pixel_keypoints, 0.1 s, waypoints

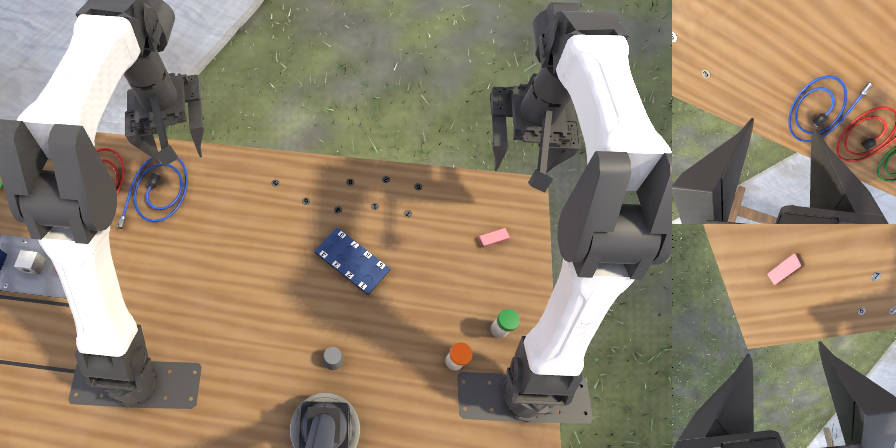R 296 -92 863, -1 38 92, -100 -6 2, 75. L -259 -114 891, 5 45 89, -98 17 -3, 66. Camera 868, -2 -44 -90

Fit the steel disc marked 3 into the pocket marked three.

L332326504341399504369390504
